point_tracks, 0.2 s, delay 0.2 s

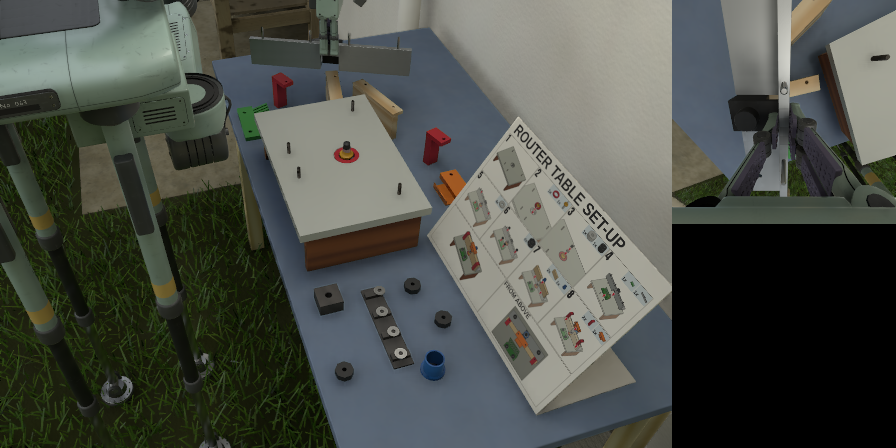R -15 -436 1588, -1 70 71, -14 71 -69, 11. Base. Camera 1030, 1 -70 -71
0: (328.9, -1.9, 1.502)
1: (329.8, 41.4, 1.599)
2: (328.0, 47.9, 1.577)
base: (0.000, 0.000, 0.000)

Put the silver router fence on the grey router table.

0: (335.8, 7.1, 1.425)
1: (337.3, 53.4, 1.517)
2: (333.5, 57.5, 1.505)
